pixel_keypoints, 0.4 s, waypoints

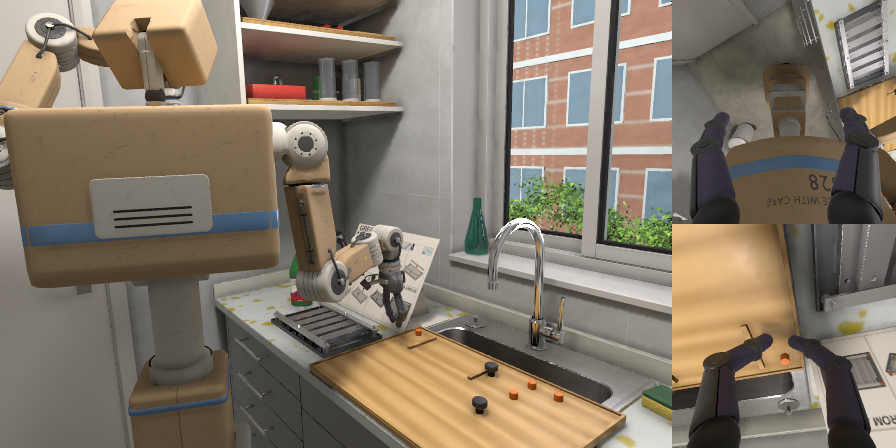R 162 263 1233, 12 96 23, -34 -18 92, 17, tips 0 -21 144, 0 12 144. L -411 -134 1145, 4 98 17, 98 -7 19, 126, tips 0 75 146, 0 -74 147. Base. Camera 552, -4 -98 -17

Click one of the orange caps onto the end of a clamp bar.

R564582490574646492562639494t500500502i500508503 L334349500368418500309423500
